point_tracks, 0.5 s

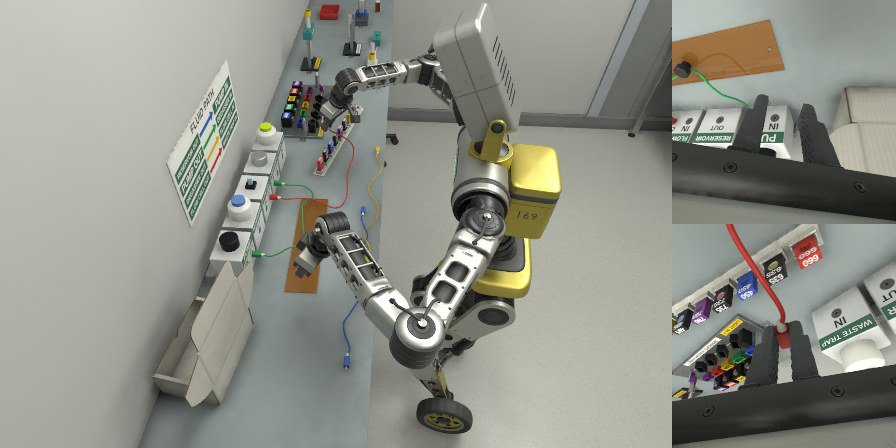R -31 -326 1528, -32 45 84, -60 59 -54, 13. L -77 106 1128, -34 47 81, -51 63 -58, 32. Base. Camera 1047, -3 -69 -72
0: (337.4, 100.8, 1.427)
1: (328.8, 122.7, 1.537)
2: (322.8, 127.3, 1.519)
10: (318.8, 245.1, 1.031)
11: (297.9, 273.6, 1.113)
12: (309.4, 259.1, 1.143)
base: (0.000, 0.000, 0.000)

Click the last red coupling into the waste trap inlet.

0: (316.6, 101.8, 1.464)
1: (304.8, 126.7, 1.559)
2: (303.0, 130.1, 1.546)
10: (318.8, 245.1, 1.031)
11: (297.8, 273.7, 1.114)
12: (309.4, 259.1, 1.144)
